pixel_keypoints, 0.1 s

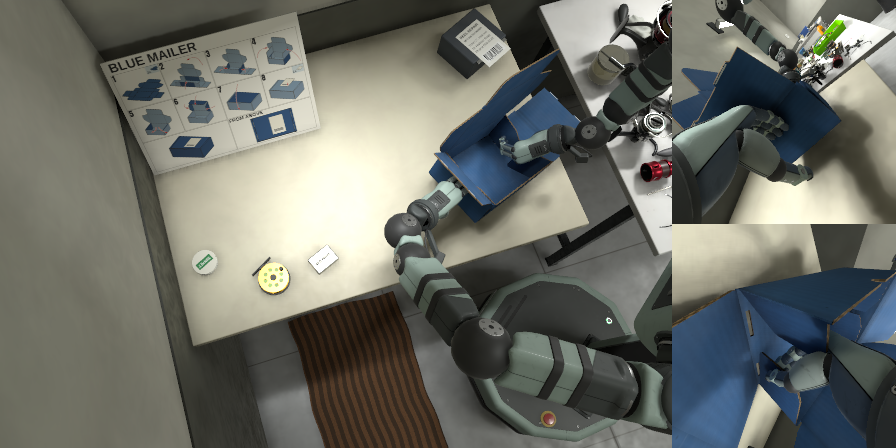R 407 -186 1359, -40 -34 85, -79 60 -13, 0, tips 15 28 105, 17 39 104, 4 37 101, -10 39 101. L 249 -48 1228, 28 0 96, -66 73 20, 59, tips 13 -1 104, 18 -72 106, 3 -74 105, -10 -78 102. Base. Camera 1291, -1 -28 -96

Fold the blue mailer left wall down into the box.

R702403502671380503663390502t501527489i498482490m500500500r500500500 L614458529605484526632442527t500501500i500494500m500495500r500500500 B500500500
